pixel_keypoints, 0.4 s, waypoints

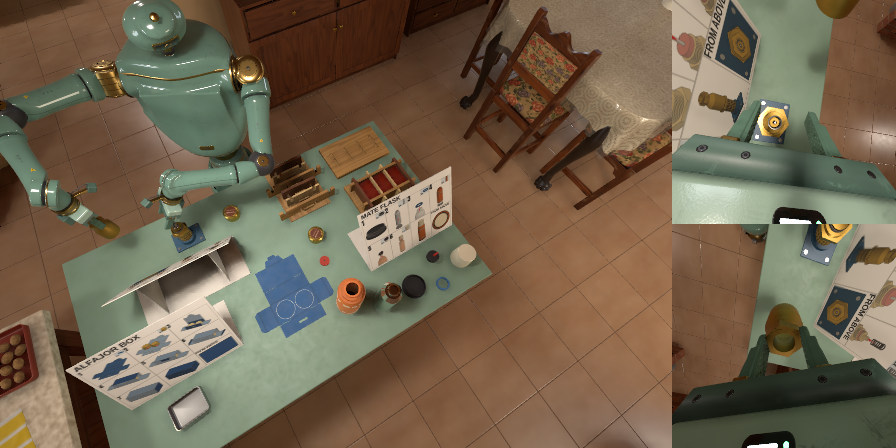R -813 -7 1097, -2 38 92, 86 48 -18, 42. L -634 -20 1202, -51 56 65, -48 -81 33, 62. Base. Camera 1303, 2 -40 -92

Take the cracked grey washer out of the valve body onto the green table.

R235473499255490498266501500 L341466516332485513338507517 B500500500
